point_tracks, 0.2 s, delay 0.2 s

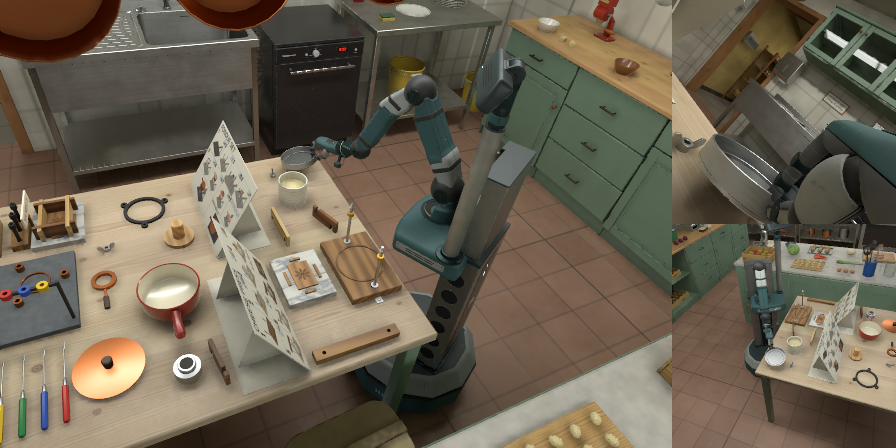R -86 -272 1910, -47 42 78, -63 -77 3, 1, tips 11 38 123, 19 49 124, 4 58 125. Base. Camera 1201, 8 -73 -68
0: (327.3, 139.1, 1.816)
1: (315.3, 157.5, 1.909)
2: (312.0, 153.6, 1.910)
3: (0.011, 0.038, 0.123)
4: (0.019, 0.049, 0.124)
5: (0.004, 0.058, 0.125)
base: (0.000, 0.000, 0.000)

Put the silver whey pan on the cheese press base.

0: (332.2, 137.7, 1.804)
1: (315.4, 152.9, 1.893)
2: (312.9, 148.5, 1.892)
3: (0.018, 0.054, 0.118)
4: (0.019, 0.035, 0.117)
5: (0.004, 0.053, 0.123)
